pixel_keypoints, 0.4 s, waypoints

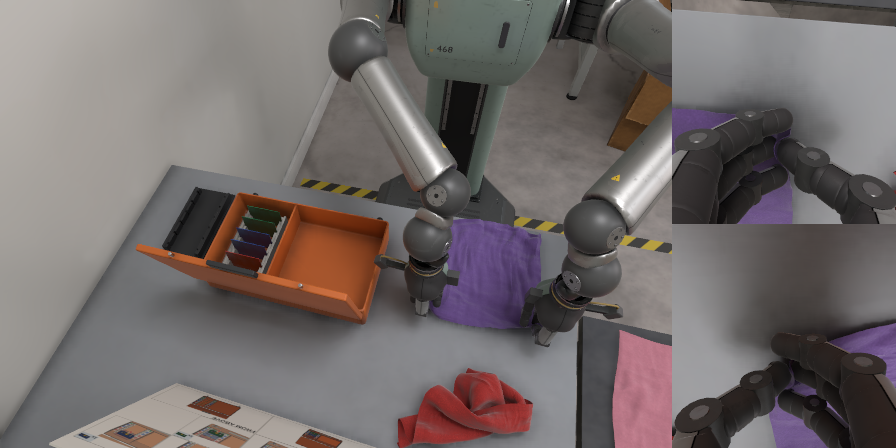R 178 153 914, 14 57 81, 28 -81 51, 0, tips 0 -4 143, 23 1 144, 0 12 148, -23 1 144. L 380 193 864, 4 53 84, -29 81 -50, 0, tips 0 4 142, 23 -4 144, 0 -11 147, -23 -3 144. Base. Camera 896, -9 -55 -83

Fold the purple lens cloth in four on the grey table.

R588575495586624495587611496t500508496i500501500m500489496r500500499 L723620495698663496699648496t500495498i500500500m500509497r500499500 B500500500
